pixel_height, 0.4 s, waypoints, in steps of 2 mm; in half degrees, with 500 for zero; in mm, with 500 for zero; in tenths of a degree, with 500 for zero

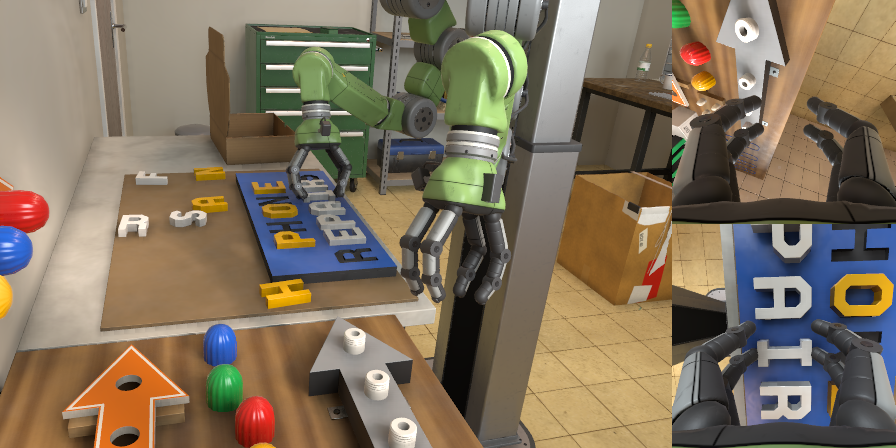R -10 425 1166, 10 93 -34, -96 0 -26, 61, tips 18 -39 147, 18 38 147, -18 40 146, -18 -39 146. L 151 331 605, -9 93 -35, 86 25 45, 50, tips 18 33 147, 18 -33 147, -18 -33 147, -18 33 146. Base. Camera 1292, 2 39 92, 100 -6 0

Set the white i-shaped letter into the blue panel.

R319190434500501501519t500491500i500510500r500498500 L449287481500500500501t500500500i500499500m500500500r500500501 B500500500
